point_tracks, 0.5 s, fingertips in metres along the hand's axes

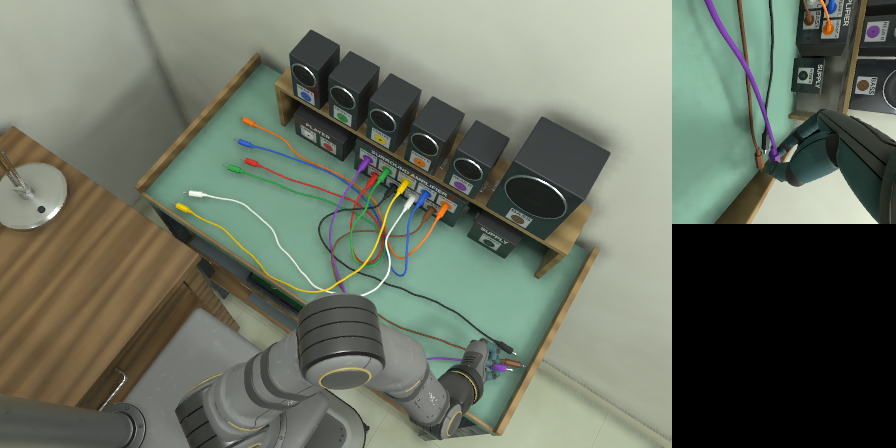R 287 255 995, 68 36 64, 19 -93 33, 3, tips 12 27 104, 13 48 105, 5 37 56. Base. Camera 1062, 0 -38 -92
0: (458.8, 349.8, 0.918)
1: (494.0, 370.9, 0.991)
2: (495.2, 357.9, 0.999)
3 thumb: (0.012, 0.027, 0.104)
4 index: (0.013, 0.048, 0.105)
5 middle: (0.005, 0.037, 0.056)
base: (0.000, 0.000, 0.000)

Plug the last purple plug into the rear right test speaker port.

0: (437.9, 326.2, 0.838)
1: (475.3, 329.3, 0.926)
2: (471.4, 317.8, 0.933)
3 thumb: (0.014, 0.039, 0.100)
4 index: (0.015, 0.036, 0.101)
5 middle: (0.005, 0.038, 0.053)
